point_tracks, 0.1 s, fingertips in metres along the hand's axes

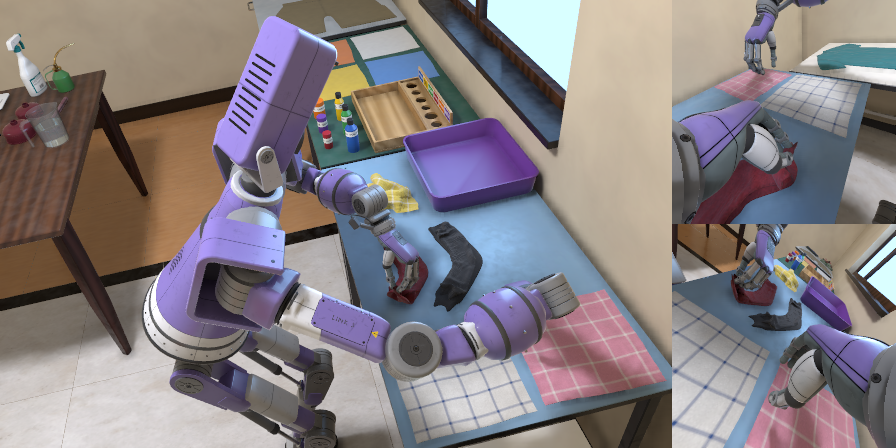R 389 213 1234, 13 74 66, -20 -63 75, 48, tips 15 15 124, 21 78 126, 4 79 125, -12 79 122. L 152 154 1403, -8 94 32, -87 -23 43, 4, tips 16 -39 123, 21 -56 125, 4 -58 124, -12 -55 121. Base. Camera 1876, -13 -74 -66
0: (517.1, 283.8, 1.155)
1: (519.7, 332.5, 1.209)
2: (506.2, 308.9, 1.260)
3 thumb: (0.015, 0.015, 0.124)
4 index: (0.021, 0.078, 0.126)
5 middle: (0.004, 0.079, 0.125)
6 ring: (-0.012, 0.079, 0.122)
10: (401.8, 240.0, 1.364)
11: (391.6, 283.7, 1.408)
12: (400.3, 286.3, 1.398)
13 thumb: (0.016, -0.039, 0.123)
14 index: (0.021, -0.056, 0.125)
15 middle: (0.004, -0.058, 0.124)
16 ring: (-0.012, -0.055, 0.121)
base: (0.000, 0.000, 0.000)

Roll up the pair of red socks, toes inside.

0: (517.1, 283.7, 1.155)
1: (519.7, 332.5, 1.209)
2: (506.2, 308.8, 1.260)
10: (406.1, 235.5, 1.385)
11: (393.9, 280.5, 1.415)
12: (402.5, 283.0, 1.405)
15 middle: (0.004, -0.059, 0.124)
16 ring: (-0.012, -0.055, 0.122)
